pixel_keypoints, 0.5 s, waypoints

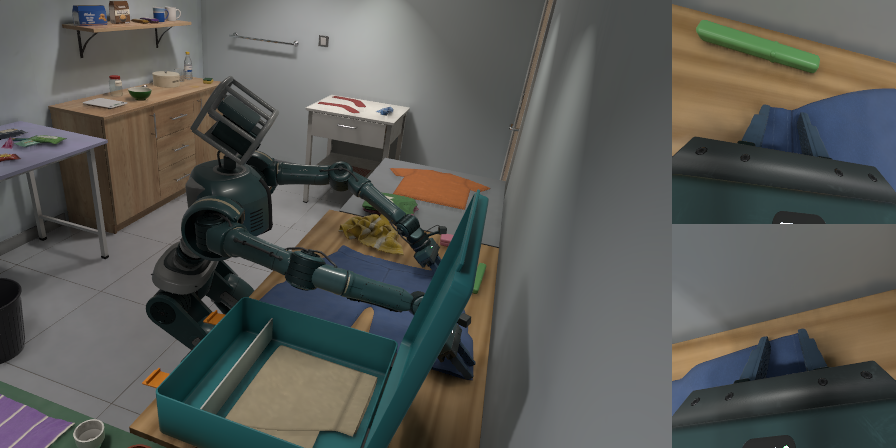R 338 366 1241, 61 78 11, -35 39 -85, 40. L 363 171 1636, 60 79 11, -36 38 -85, 40. Base. Camera 1646, 9 -89 -45

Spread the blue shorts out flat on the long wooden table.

R603660504632704501629723509 L586535499605583502607572496 B500500500
